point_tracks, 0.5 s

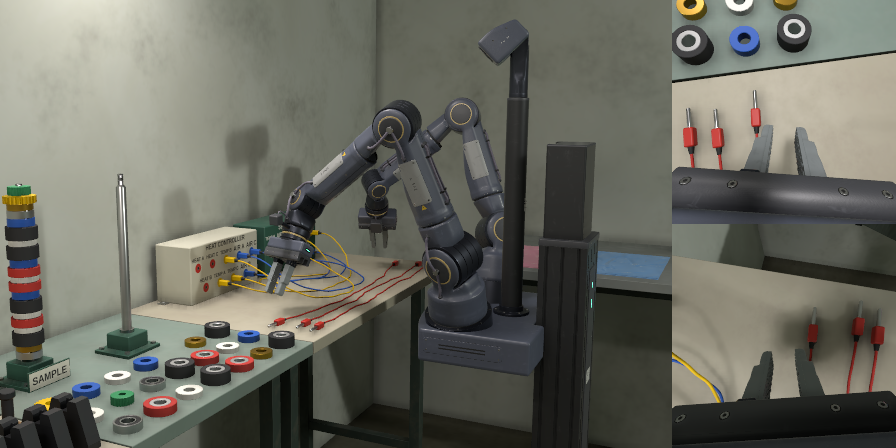R 132 59 2445, 9 77 63, 98 3 -18, 24. L -144 153 1890, -33 91 -24, -76 -11 64, 24. Base. Camera 526, 0 -99 -16
0: (376.2, 211.4, 2.370)
1: (371.3, 242.0, 2.449)
2: (385.6, 242.5, 2.441)
10: (291.4, 241.2, 1.918)
11: (267.4, 286.7, 1.904)
12: (280.7, 289.6, 1.876)
base: (0.000, 0.000, 0.000)

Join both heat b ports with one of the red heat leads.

0: (387.2, 218.9, 2.409)
1: (387.8, 248.8, 2.488)
2: (401.1, 249.9, 2.469)
10: (292.0, 254.3, 1.887)
11: (271.6, 302.1, 1.858)
12: (288.2, 304.2, 1.840)
